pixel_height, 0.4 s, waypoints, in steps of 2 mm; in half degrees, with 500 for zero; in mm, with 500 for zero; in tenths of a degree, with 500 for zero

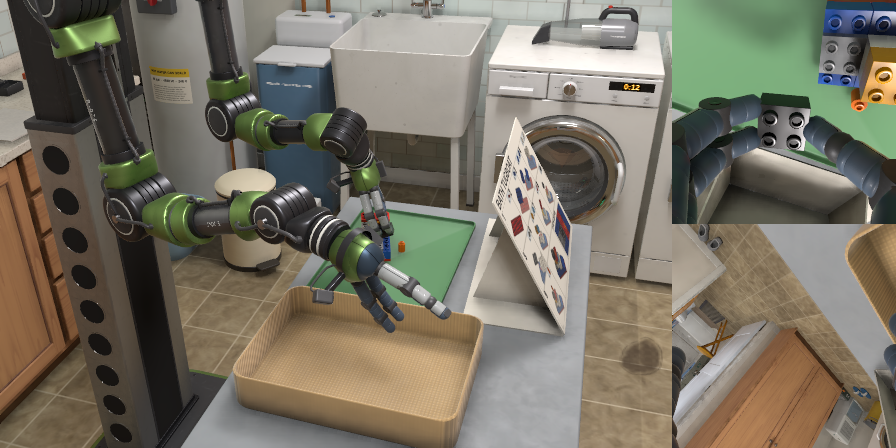R 88 618 837, 68 69 -22, -38 60 70, 126, tips 0 -75 146, 12 74 147, -12 74 147. L 74 771 1364, 30 93 -22, 15 18 97, 25, tips 0 21 144, 12 -22 146, -12 -22 146. Base. Camera 1676, -2 49 87, 100 3 0

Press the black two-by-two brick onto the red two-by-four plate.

R413313529t500500500i500500500m500500500 L378214454536592506485t500476490i500521492m500522492 B500500500
